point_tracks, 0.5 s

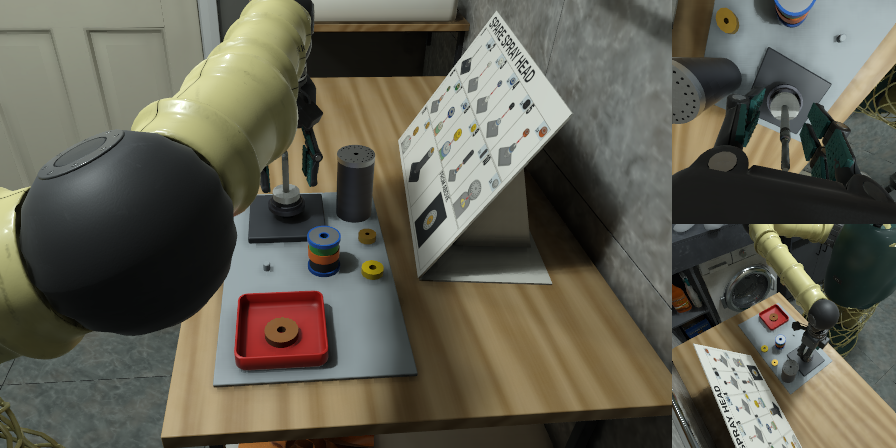R -75 -79 860, -2 80 60, -96 15 -24, 59. Camera 540, 2 -81 -59
0: (283.2, 97.5, 0.788)
1: (310.7, 168.0, 0.869)
2: (259.9, 174.5, 0.850)

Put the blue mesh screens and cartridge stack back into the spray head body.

0: (286.5, 33.1, 0.717)
1: (316.1, 116.5, 0.798)
2: (260.8, 122.2, 0.780)
